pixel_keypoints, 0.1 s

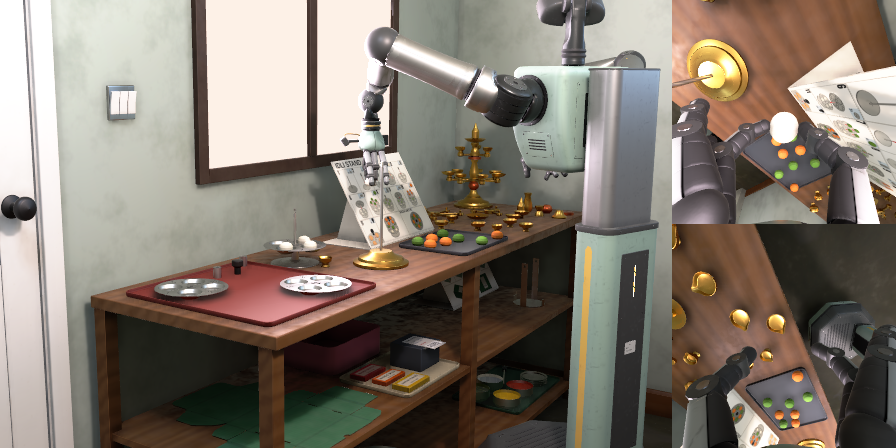R 691 -171 2904, 0 99 17, 59 14 -79, 64, tips 0 -42 145, 23 99 132, 0 40 147, -23 99 132. L 105 -137 2558, 1 98 18, -24 -17 96, 30, tips 0 25 145, 23 -87 141, 0 -23 147, -23 -87 140. Base. Camera 532, 0 -98 -17

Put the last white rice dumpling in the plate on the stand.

R700372500688423501709426499t500499500i500504496m500501500r500504496 L516373488514432486516434491t500496499i500499499m500505498r500500500 B500500500
